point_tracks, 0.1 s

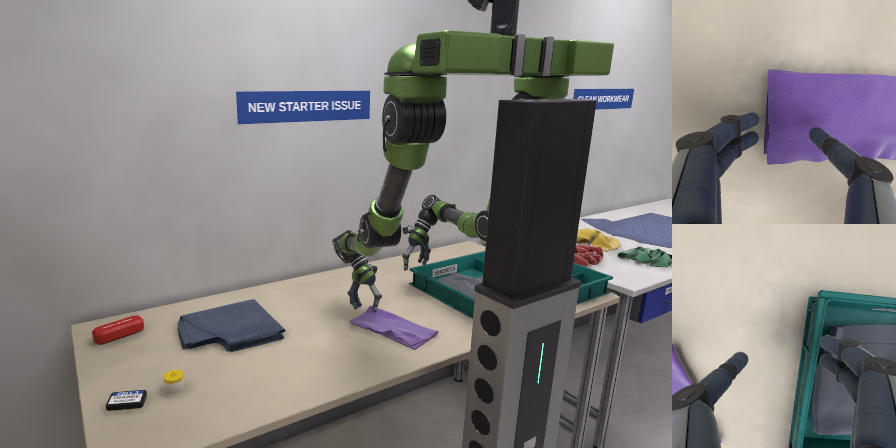R 309 155 1923, -7 92 39, 75 -20 62, 79, tips 0 -49 146, 12 47 147, -12 47 147. L 106 291 1742, 7 97 22, 77 8 -63, 55, tips 0 36 145, 12 -35 147, -12 -35 147. Base. Camera 815, 0 -96 -28
0: (417.8, 234.6, 1.876)
1: (405.1, 265.6, 1.892)
2: (421.6, 259.3, 1.954)
3: (0.000, -0.049, 0.146)
4: (0.012, 0.047, 0.147)
5: (-0.012, 0.047, 0.147)
10: (362.6, 272.8, 1.716)
11: (373.2, 306.8, 1.718)
12: (356.3, 302.8, 1.766)
13: (0.000, 0.036, 0.145)
14: (0.012, -0.035, 0.147)
15: (-0.012, -0.035, 0.147)
base: (0.000, 0.000, 0.000)

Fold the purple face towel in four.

0: (417.7, 234.7, 1.877)
1: (405.1, 265.7, 1.892)
2: (421.6, 259.3, 1.954)
10: (361.9, 277.6, 1.720)
11: (372.7, 311.5, 1.722)
12: (356.1, 307.7, 1.769)
13: (0.000, 0.035, 0.145)
14: (0.012, -0.034, 0.147)
15: (-0.012, -0.034, 0.147)
